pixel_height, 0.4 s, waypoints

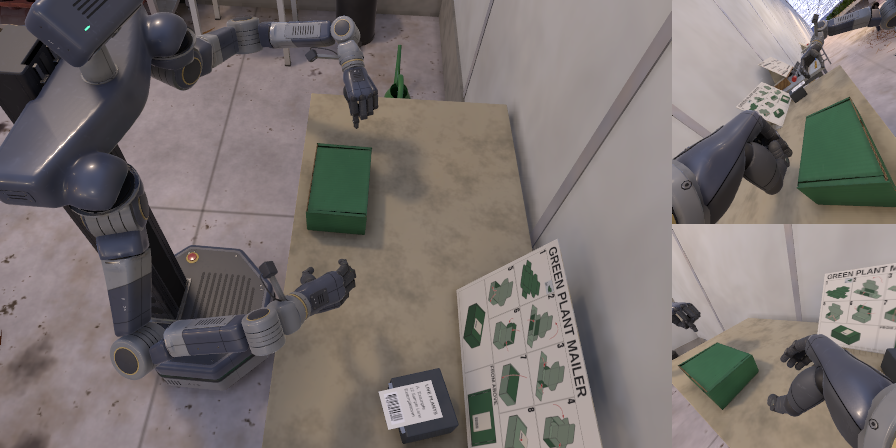R -9 952 518, 1 63 77, 98 -17 13, 54, tips 15 13 124, 21 83 125, 4 81 125, -12 84 122, -27 78 109. L 68 937 944, 10 91 -41, -22 43 88, 0, tips 21 -44 80, 17 -48 124, 6 -43 75, -10 -40 66, -22 -39 59. Base. Camera 1119, 1 83 55, 100 -1 0

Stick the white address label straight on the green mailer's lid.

R323302182474520457480t500509500i501488500m500489500r500488500l500493500 L356122181t500500500i500500500m500500500r500500500l500500500
